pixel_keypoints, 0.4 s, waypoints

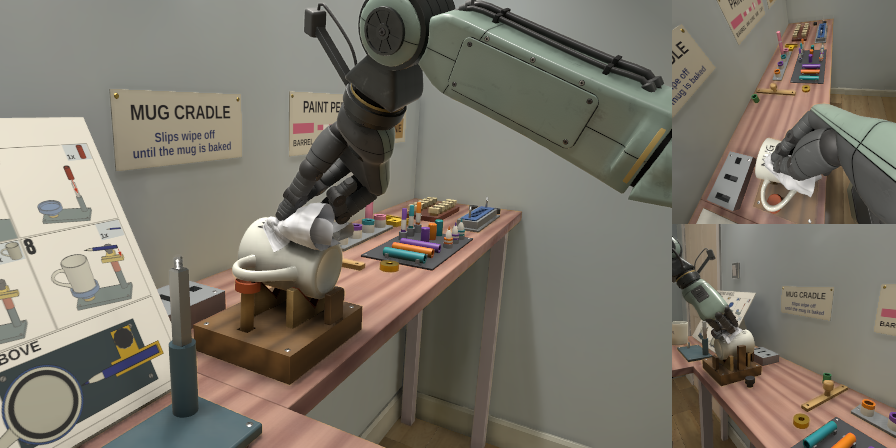R -52 -17 622, -71 67 22, 46 20 87, 0, tips 20 48 150, 31 57 149, 8 63 152, -14 52 67. Base. Camera 299, 3 -97 -23

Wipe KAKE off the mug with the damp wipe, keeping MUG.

R511380448441489473450490474t501518494i498494498m499489495r500500500 B500500500
